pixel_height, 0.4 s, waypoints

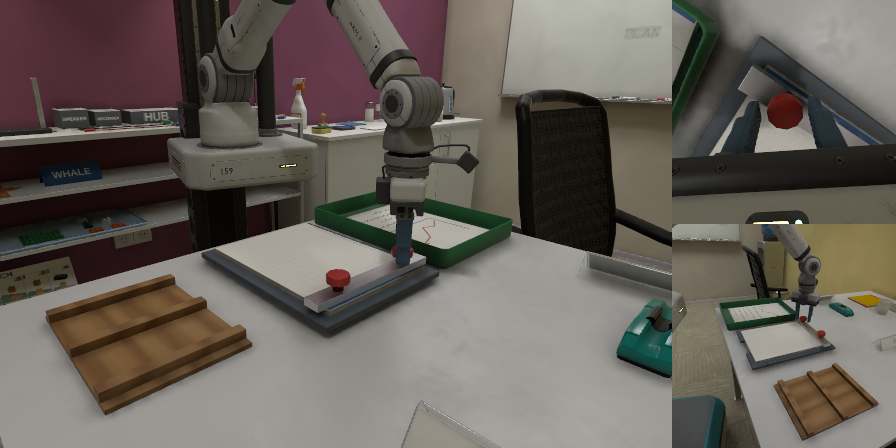R 108 260 641, 0 100 0, -11 0 -99, 46. Base. Camera 318, 0 32 95, 100 -1 0

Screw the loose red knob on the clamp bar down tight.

R403219109500500500534
